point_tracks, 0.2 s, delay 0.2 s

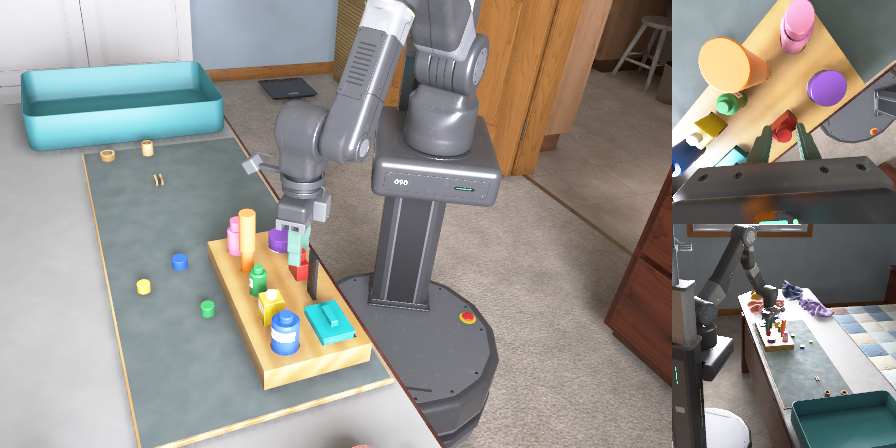R -63 46 1008, -8 83 55, 26 -52 82, 34. Base. Camera 1400, 8 -83 -55
0: (300.9, 188.7, 0.942)
1: (292.6, 259.2, 0.986)
2: (302.4, 241.5, 1.030)
base: (0.000, 0.000, 0.000)

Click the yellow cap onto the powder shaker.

0: (302.2, 170.2, 0.923)
1: (293.4, 242.9, 0.968)
2: (303.4, 225.5, 1.012)
